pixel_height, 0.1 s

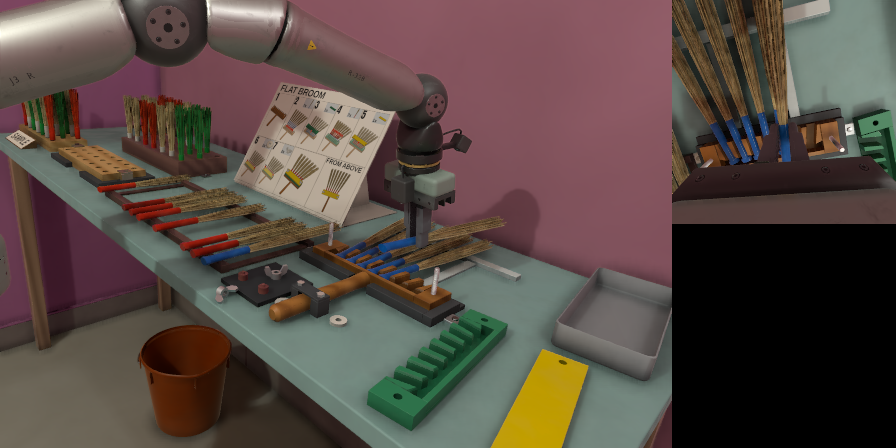R 157 288 759, 13 99 11, 60 1 -80, 12. Camera 373, 3 34 94, 100 -8 0

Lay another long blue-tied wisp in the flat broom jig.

R427251062500501499488
